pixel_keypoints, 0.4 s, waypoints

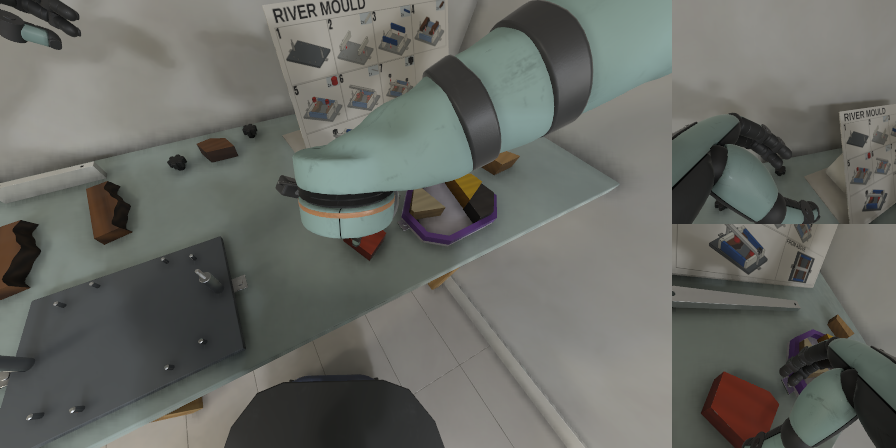R 57 1 374, -1 57 82, 63 -64 45, 64, tips 13 1 105, 18 78 105, 4 77 105. L -251 -176 200, 76 9 65, 36 77 -53, 45, tips 13 -10 104, 17 -68 105, 3 -69 105. Base. Camera 367, 1 -57 -82

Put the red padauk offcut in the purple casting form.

R548418506518527502549476507t500498500i500502500m500503500 L060080496206218507226186494t500501500i500500500m500500500 B500500500
